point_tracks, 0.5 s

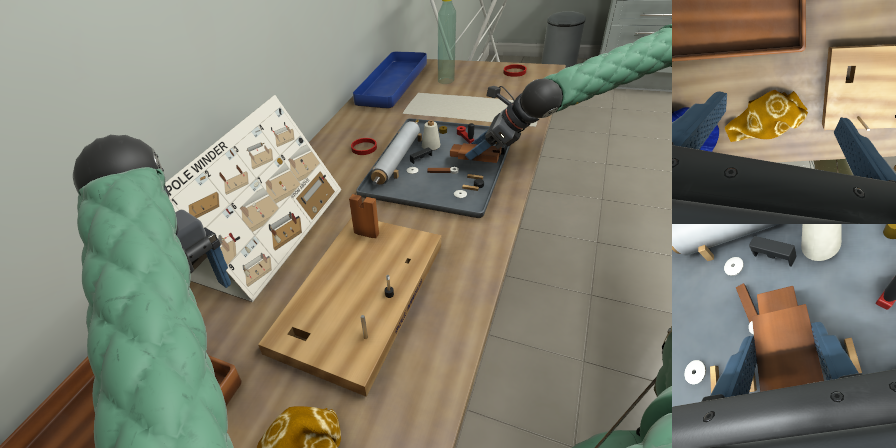R 365 -198 1229, -53 45 72, 45 -58 68, 55. L -202 108 629, 14 76 63, 68 -53 50, 110. Base. Camera 732, -13 -76 -63
0: (509.8, 120.5, 1.142)
1: (469.8, 154.8, 1.203)
2: (476.7, 141.5, 1.255)
10: (151.4, 236.9, 0.553)
11: (224.1, 274.8, 0.661)
12: (142.8, 334.8, 0.596)
base: (0.000, 0.000, 0.000)

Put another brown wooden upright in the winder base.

0: (487.7, 128.7, 1.054)
1: (448.3, 168.0, 1.107)
2: (460.6, 163.2, 1.154)
10: (150.8, 237.7, 0.554)
11: (223.5, 275.5, 0.662)
12: (142.2, 335.4, 0.597)
